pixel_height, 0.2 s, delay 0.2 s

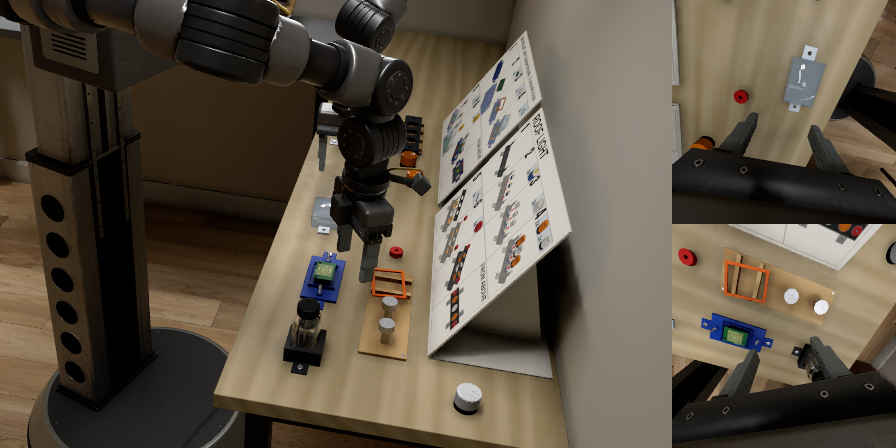R 90 651 916, -1 100 0, 40 0 -92, 72. L 77 682 1267, 0 100 0, -100 0 9, 70. Base. Camera 773, 5 54 84, 100 -9 0

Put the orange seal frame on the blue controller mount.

R385248096500414499500 L341166092 B500500500
